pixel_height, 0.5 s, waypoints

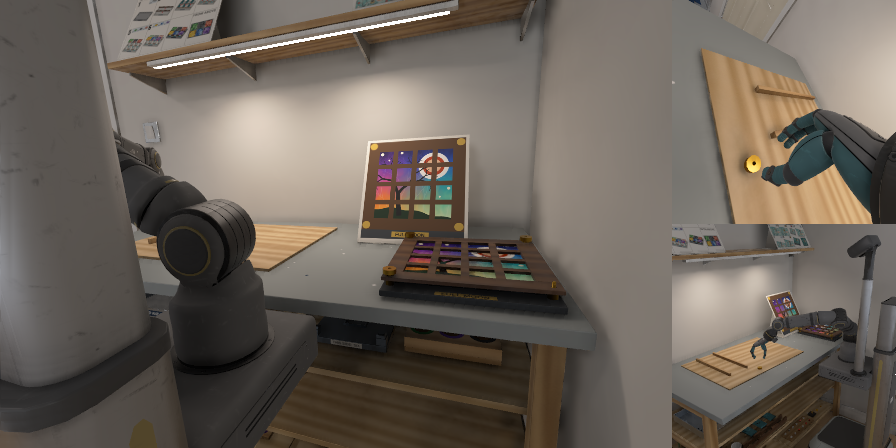R -498 189 922, 1 100 0, -19 0 98, 39, tips 12 13 105, 18 65 105, 3 65 105. Base. Camera 273, -1 22 98, 100 6 0

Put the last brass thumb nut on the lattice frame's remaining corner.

R167248022500500501500t500500500i500500500m500500500 B500500500
